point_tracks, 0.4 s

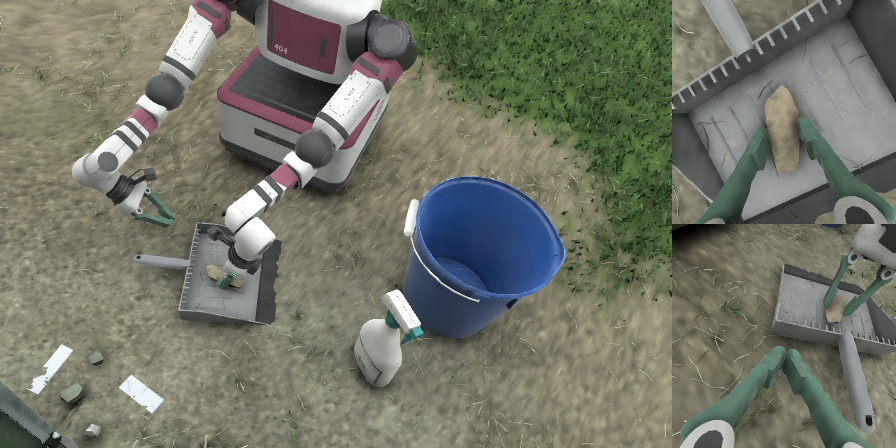R -415 -10 1290, 63 53 57, -8 78 -63, 0. L -264 126 1271, -45 46 77, 26 -75 60, 33. Camera 1154, 13 -58 -80
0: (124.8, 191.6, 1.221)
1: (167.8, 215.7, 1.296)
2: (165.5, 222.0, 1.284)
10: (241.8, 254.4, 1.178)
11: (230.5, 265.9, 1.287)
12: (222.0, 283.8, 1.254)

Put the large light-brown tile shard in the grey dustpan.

0: (125.0, 191.3, 1.225)
1: (168.3, 214.9, 1.299)
2: (165.9, 221.6, 1.286)
10: (242.0, 255.3, 1.181)
11: (228.0, 272.3, 1.279)
12: (224.8, 278.9, 1.267)
